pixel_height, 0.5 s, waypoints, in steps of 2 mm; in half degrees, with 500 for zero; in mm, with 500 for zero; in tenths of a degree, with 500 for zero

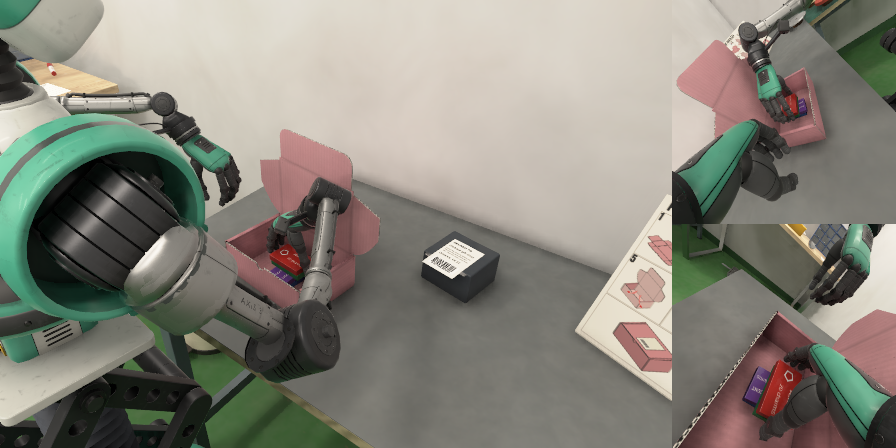R -99 674 857, -1 100 1, -72 -1 69, 96, tips 15 -10 124, 21 103 125, 4 104 126, -13 104 122, -28 102 103. L -270 591 971, 0 100 -1, -92 1 38, 30, tips 15 -24 124, 21 -69 125, 4 -69 125, -13 -70 121, -27 -72 110. Base. Camera 1510, 0 56 83, 100 0 0

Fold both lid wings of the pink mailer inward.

R288248429t500500500i500500500m500500500r500500500l500499500 L214197459500500500501t500500500i500500500m500499500r500500500l500500500 B500500500
